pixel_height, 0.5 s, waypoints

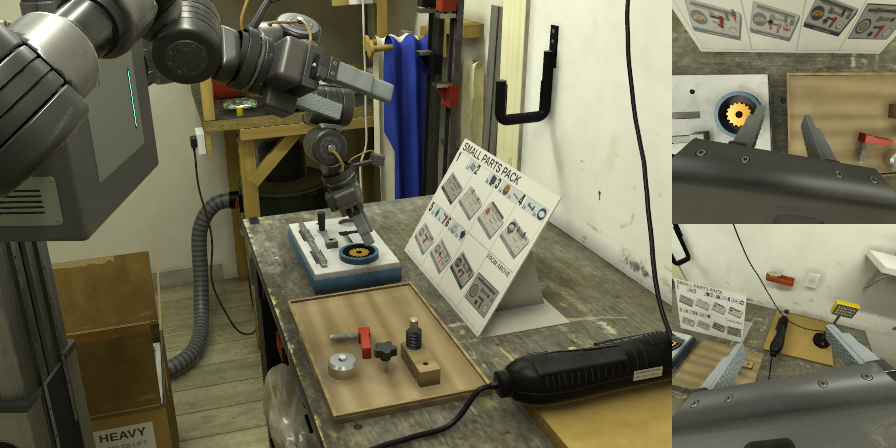R 14 188 843, 84 43 32, 48 -34 -81, 110. L 40 587 1381, 38 93 0, 1 0 -100, 51. Camera 722, -2 38 93, 100 4 0

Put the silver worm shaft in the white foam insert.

R354100534 L394272137495533497495
